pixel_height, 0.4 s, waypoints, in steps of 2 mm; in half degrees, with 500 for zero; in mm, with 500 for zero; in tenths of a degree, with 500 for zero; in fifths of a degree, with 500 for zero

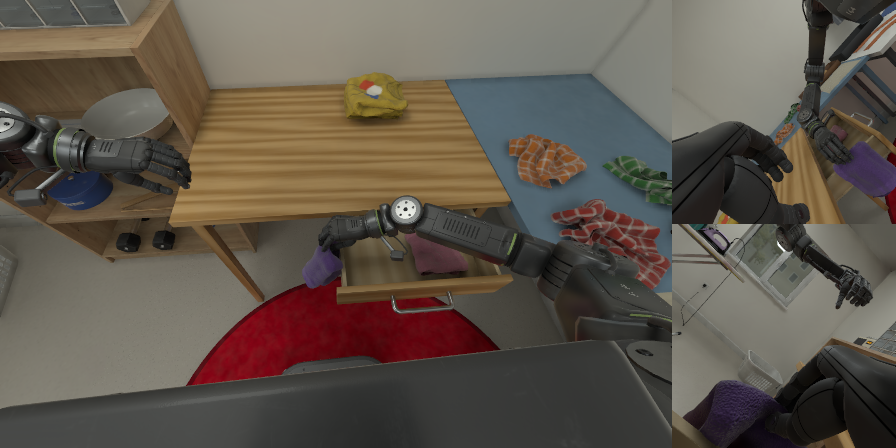R -20 556 287, -52 85 -4, -85 -52 -7, 2, tips 12 30 105, 16 45 106, 3 44 106, -11 38 102, -23 40 92. L -283 349 302, 42 90 13, -90 43 -4, 31, tips 13 -18 104, 18 -61 105, 3 -61 105, -11 -61 102, -23 -63 91. Base. Head -6 57. Camera 1332, 0 84 54, 100 0 0

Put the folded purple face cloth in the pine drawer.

R331247387500500502498t502517494i500487495m500495498r500500500l500500500 L174185491500500500501t500500500i500500500m500499500r500501500l500500500 B500500500 E500499
